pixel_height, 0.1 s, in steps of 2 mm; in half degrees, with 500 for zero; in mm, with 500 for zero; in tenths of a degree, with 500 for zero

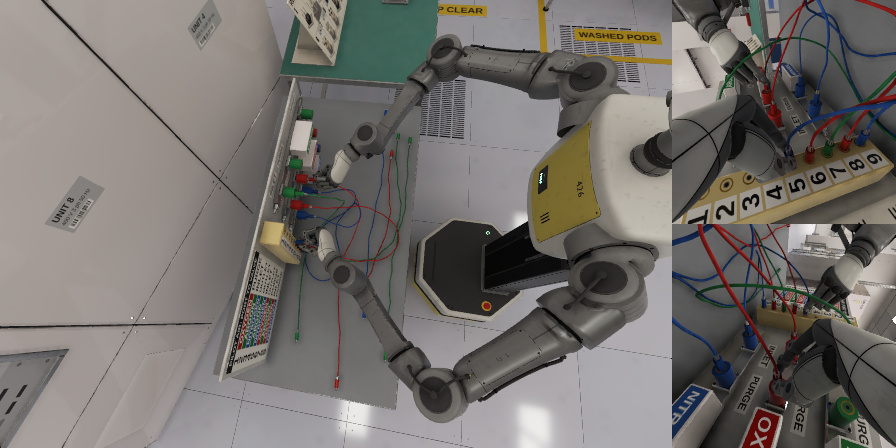R -138 942 471, -85 50 13, -15 0 -99, 0, tips 17 40 133, 25 62 135, 7 48 67, -11 47 60. L -175 936 243, -85 51 14, -16 0 -99, 0, tips 17 -38 134, 18 -61 137, 7 -49 68, -11 -46 60. Base. Camera 1877, -7 95 31, 100 7 0

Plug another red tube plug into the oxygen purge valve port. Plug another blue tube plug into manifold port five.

R314178467500500500500t505528487i498471484m500500501r500499500 L301241470500500500499t507476491i504526489m500501501r500500500 B500500500
